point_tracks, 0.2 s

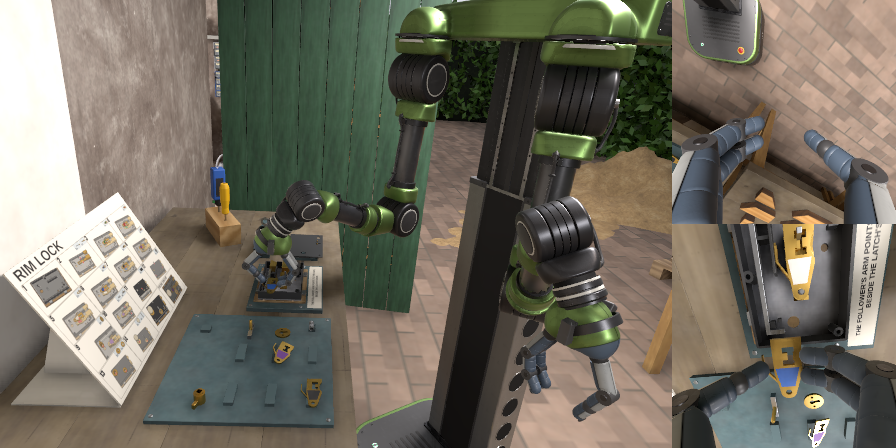R -161 149 1111, -9 93 36, 100 8 4, 29, tips 0 -23 129, 12 23 131, -12 23 131. L 313 239 624, -6 93 37, 53 35 -78, 43, tips 0 31 145, 12 -29 146, -12 -30 146. Base. Camera 616, 6 -93 -37
0: (272.0, 238.7, 1.067)
1: (260.4, 282.2, 1.110)
2: (280.0, 283.6, 1.111)
3: (0.000, -0.023, 0.129)
4: (0.012, 0.023, 0.131)
5: (-0.012, 0.023, 0.131)
10: (581.9, 321.2, 0.580)
11: (580.6, 408.8, 0.600)
12: (539.2, 379.8, 0.649)
13: (0.000, 0.031, 0.145)
14: (0.012, -0.029, 0.146)
15: (-0.012, -0.030, 0.146)
base: (0.000, 0.000, 0.000)

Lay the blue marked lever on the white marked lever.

0: (280.1, 229.7, 1.124)
1: (271.6, 271.3, 1.168)
2: (284.5, 272.2, 1.170)
3: (0.000, -0.018, 0.127)
4: (0.012, 0.020, 0.129)
5: (-0.012, 0.019, 0.129)
10: (581.9, 321.2, 0.580)
11: (580.7, 408.7, 0.600)
12: (539.4, 379.8, 0.649)
15: (-0.012, -0.029, 0.146)
